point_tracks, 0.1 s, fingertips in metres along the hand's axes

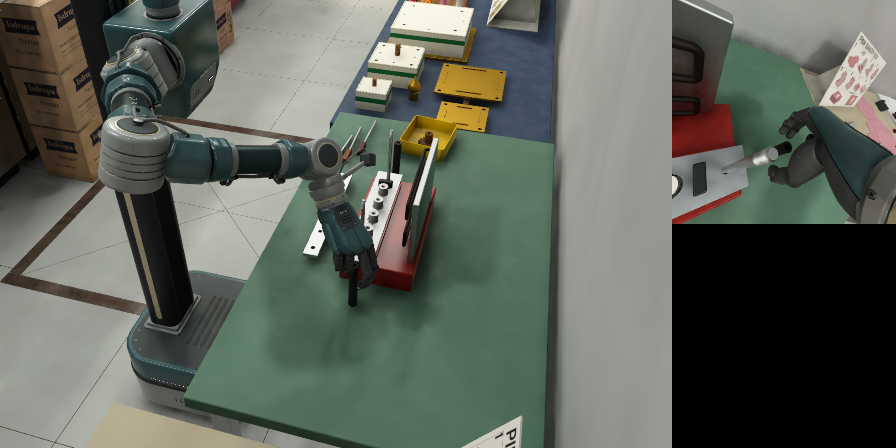R 34 85 1176, -1 77 64, 55 54 -64, 53, tips 15 13 124, 23 81 125, 7 81 125, -10 41 66, -21 40 59. Base. Camera 918, 1 -76 -65
0: (355.0, 219.1, 1.099)
1: (342.1, 257.2, 1.199)
2: (364.2, 279.9, 1.153)
3 thumb: (0.015, 0.013, 0.124)
4 index: (0.023, 0.081, 0.125)
5 middle: (0.007, 0.081, 0.125)
6 ring: (-0.010, 0.041, 0.066)
7 little: (-0.021, 0.040, 0.059)
base: (0.000, 0.000, 0.000)

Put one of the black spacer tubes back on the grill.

0: (354.9, 221.0, 1.102)
1: (343.3, 260.0, 1.199)
2: (362.9, 280.2, 1.158)
3 thumb: (0.015, 0.017, 0.124)
4 index: (0.023, 0.076, 0.125)
5 middle: (0.007, 0.076, 0.125)
